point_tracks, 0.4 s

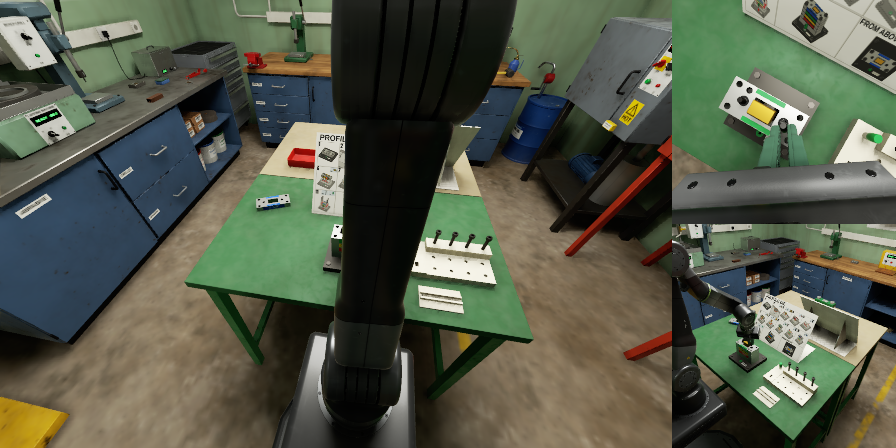R 98 7 734, -15 44 89, 91 -29 29, 9. Base. Camera 1538, 0 -71 -70
0: (381.8, 204.4, 0.628)
1: (364.6, 226.9, 0.730)
2: (373.2, 224.0, 0.739)
base: (0.000, 0.000, 0.000)

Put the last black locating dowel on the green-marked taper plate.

0: (396.0, 212.4, 0.643)
1: (368.0, 229.9, 0.738)
2: (371.9, 226.1, 0.749)
